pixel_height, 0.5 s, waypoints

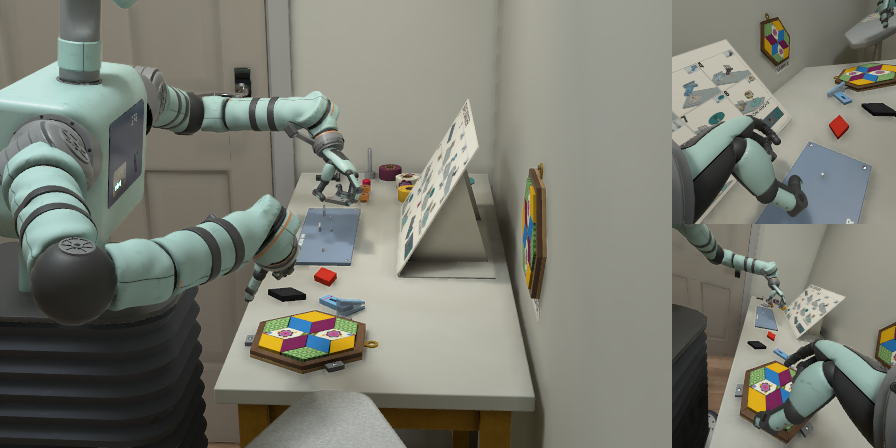R -112 567 1334, -34 87 35, 57 -11 82, 48, tips 13 -2 103, 12 81 104, 5 37 62. L -15 611 1823, -24 91 -35, -83 0 56, 31, tips 13 -9 91, 13 -69 91, 5 -37 62. Base. Camera 705, -1 34 94, 100 2 0

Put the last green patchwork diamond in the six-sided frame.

done
